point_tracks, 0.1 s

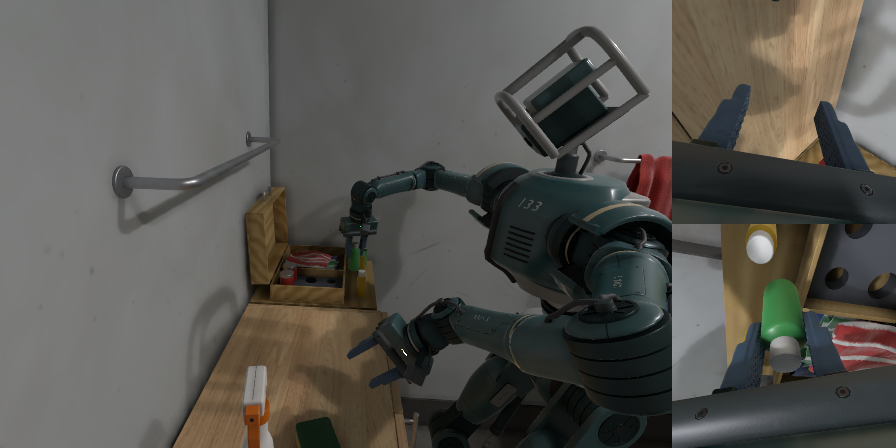R 60 90 1252, -11 88 47, -93 7 -35, 35. L 56 276 747, -69 55 47, -61 -79 4, 58. Base. Camera 585, 3 -95 -30
0: (358.6, 218.1, 1.196)
1: (361.2, 250.0, 1.262)
2: (345.7, 251.7, 1.243)
10: (412.6, 340.9, 0.690)
11: (351.5, 349.9, 0.749)
12: (376.3, 382.8, 0.745)
base: (0.000, 0.000, 0.000)

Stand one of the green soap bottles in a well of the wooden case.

0: (351.8, 217.8, 1.186)
1: (354.3, 250.0, 1.252)
2: (339.4, 251.6, 1.233)
10: (412.7, 340.9, 0.690)
11: (351.6, 349.8, 0.749)
12: (376.4, 382.8, 0.745)
